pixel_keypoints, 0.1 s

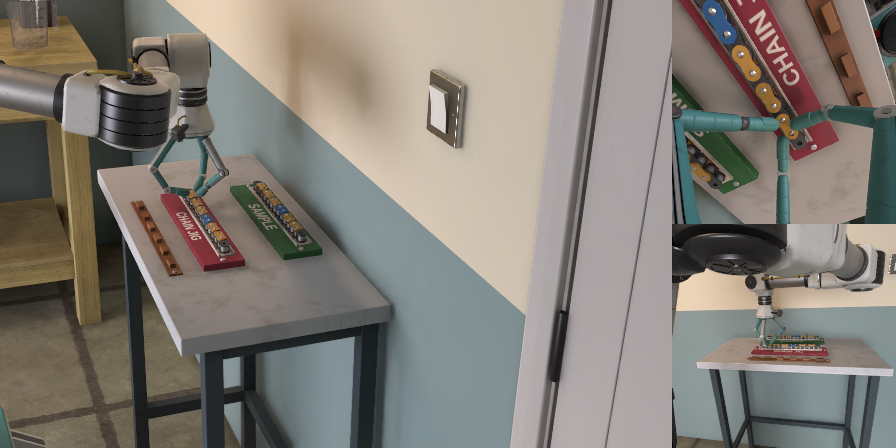R -270 -37 1916, -3 91 41, -77 -28 57, 16, tips 0 -14 167, 13 7 167, -13 6 167. Base. Camera 756, 3 -91 -40

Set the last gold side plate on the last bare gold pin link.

R357382500364475501353468500t500500499i498499499m503500499 B500500500
